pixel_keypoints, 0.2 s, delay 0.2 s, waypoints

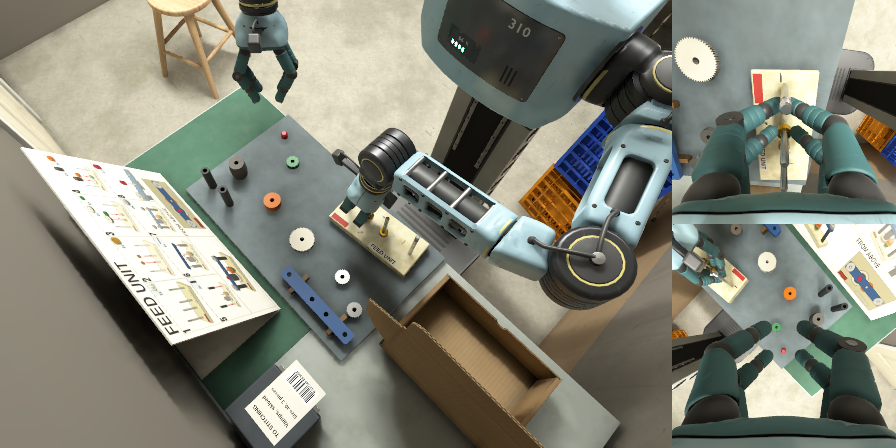R -120 -238 756, 0 71 70, -100 1 -2, 25, tips 19 -20 131, 19 21 131, -19 21 131, -19 -21 131. L 52 -34 858, -12 31 94, 65 -69 31, 0, tips 19 6 130, 19 -7 130, -19 -14 131, -19 15 131. Base. Camera 847, 1 -40 -92

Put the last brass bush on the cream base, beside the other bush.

R424194499445299501419300500i500501500m500500500r500500500 L536448531528474528521487526t500498500i500503499m500505498r500495498 B500500500
